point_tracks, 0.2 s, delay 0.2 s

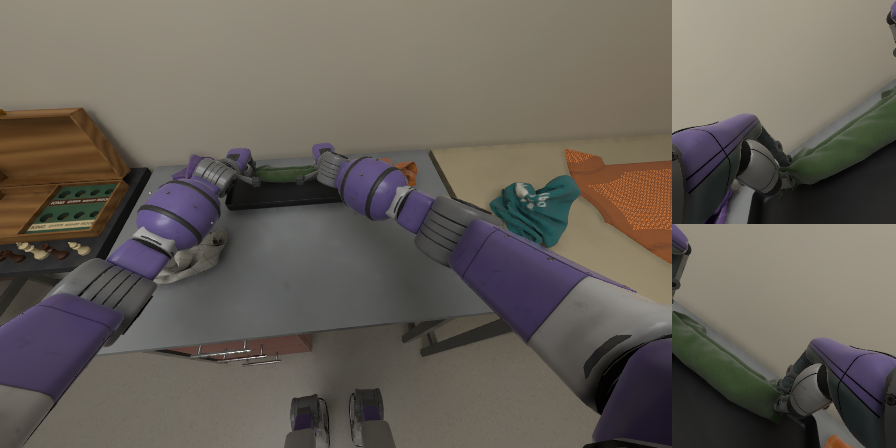R -52 -180 727, -8 22 97, -18 -96 20, 0, tips 14 38 125, 22 49 125, 6 48 126, -10 43 56. L -266 -164 716, -2 21 98, 5 98 -21, 0, tips 16 -38 125, 24 -50 126, 3 -46 125, -10 -43 56. Base. Head -5 55. Camera 1342, 0 -57 -82
0: (319.4, 147.3, 0.610)
1: (319.5, 170.3, 0.725)
2: (318.5, 164.7, 0.729)
3: (0.014, 0.038, 0.125)
4: (0.022, 0.049, 0.125)
5: (0.006, 0.048, 0.126)
6: (-0.010, 0.043, 0.056)
10: (236.3, 152.2, 0.598)
11: (251.7, 174.7, 0.713)
12: (251.9, 168.9, 0.718)
13: (0.016, -0.038, 0.125)
14: (0.024, -0.050, 0.126)
15: (0.003, -0.046, 0.125)
16: (-0.010, -0.043, 0.056)
base: (0.000, 0.000, 0.000)
head: (-0.086, 0.958)

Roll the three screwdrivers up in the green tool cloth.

0: (319.6, 150.6, 0.614)
1: (319.8, 173.1, 0.729)
2: (318.9, 167.5, 0.733)
3: (0.018, 0.065, 0.114)
4: (0.020, 0.036, 0.120)
5: (0.005, 0.036, 0.119)
6: (-0.010, 0.043, 0.055)
10: (237.4, 155.2, 0.603)
11: (252.4, 177.3, 0.718)
12: (252.6, 171.6, 0.723)
13: (0.017, -0.063, 0.114)
14: (0.020, -0.036, 0.120)
15: (0.005, -0.038, 0.119)
16: (-0.010, -0.043, 0.055)
